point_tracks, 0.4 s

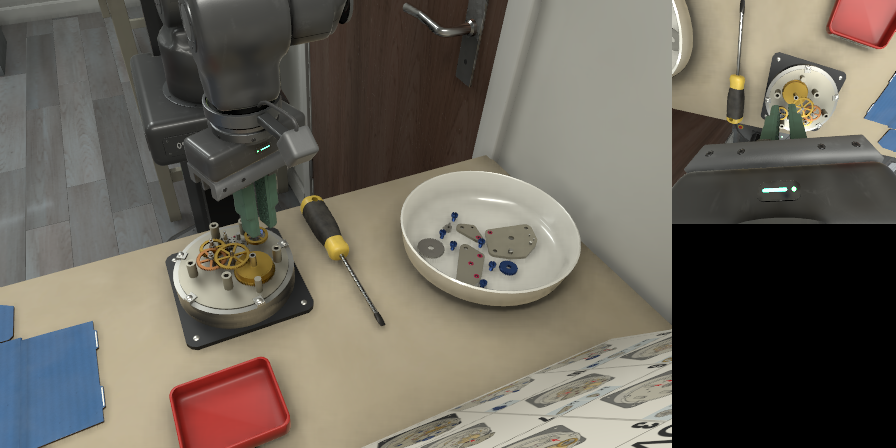R -84 -5 568, 0 72 69, -73 48 -50, 12. Camera 485, 1 -73 -69
0: (244.8, 124.4, 0.485)
1: (269.7, 211.5, 0.576)
2: (246.1, 225.5, 0.560)

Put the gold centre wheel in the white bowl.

0: (209.6, 145.0, 0.488)
1: (239.1, 228.6, 0.579)
2: (214.6, 242.7, 0.563)
